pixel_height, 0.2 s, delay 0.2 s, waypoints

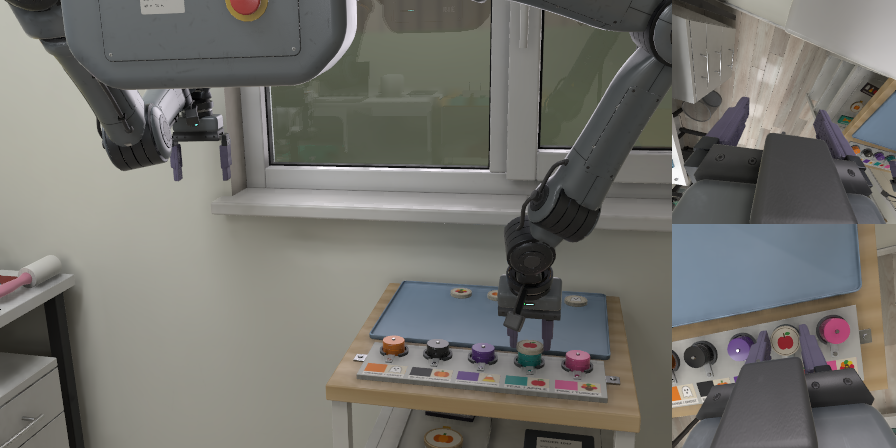R 301 534 1180, 13 91 40, 95 -1 -30, 42. L -293 322 1592, 0 100 0, 99 0 -13, 94. Base. Camera 586, -1 27 96, 100 4 0

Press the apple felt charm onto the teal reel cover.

R529343041500500500493 L201173264 B500500500
